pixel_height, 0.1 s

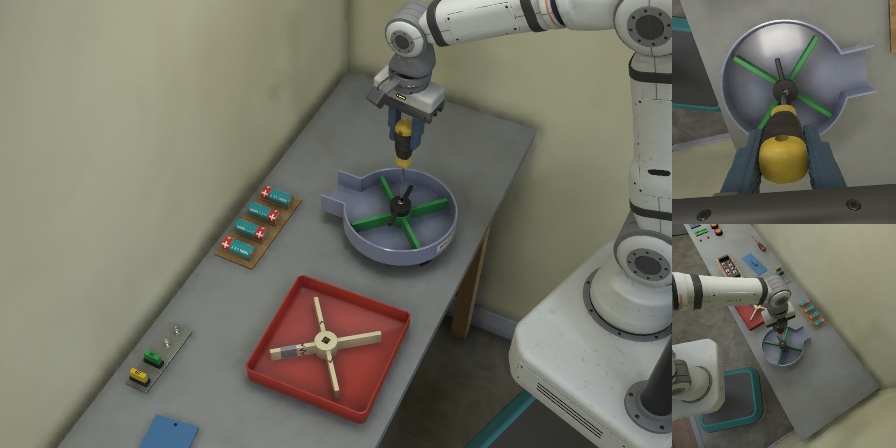R 118 1003 1082, 0 100 0, -82 0 57, 31. Base. Camera 1268, 0 75 66, 100 0 0

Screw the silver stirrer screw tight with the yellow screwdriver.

R403137260500566500470 B500500500
